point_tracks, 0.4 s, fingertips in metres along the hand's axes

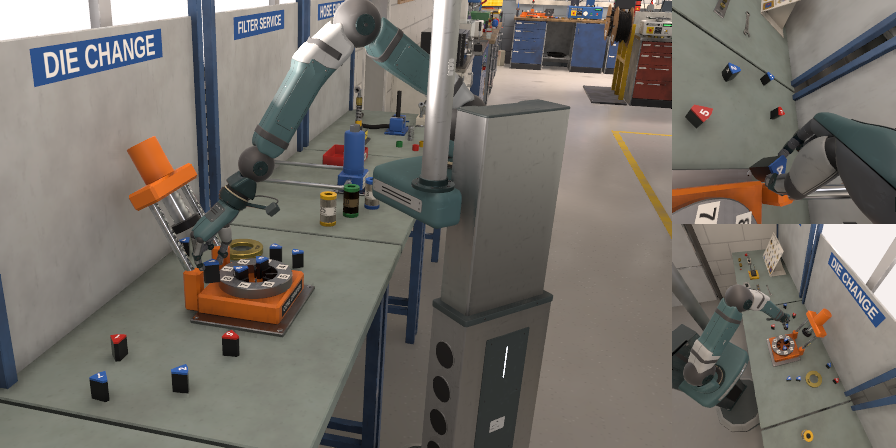R -270 83 1461, -11 84 54, -80 25 -55, 14, tips 15 26 124, 15 67 125, 6 45 63. Base. Camera 754, 3 -94 -35
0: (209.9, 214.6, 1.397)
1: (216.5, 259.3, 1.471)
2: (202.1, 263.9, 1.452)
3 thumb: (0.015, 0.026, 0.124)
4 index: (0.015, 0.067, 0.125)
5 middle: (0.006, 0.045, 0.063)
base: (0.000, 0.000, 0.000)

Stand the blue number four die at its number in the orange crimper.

0: (252.0, 201.3, 1.469)
1: (254.0, 244.9, 1.541)
2: (246.0, 247.1, 1.531)
3 thumb: (0.017, 0.044, 0.119)
4 index: (0.018, 0.048, 0.119)
base: (0.000, 0.000, 0.001)
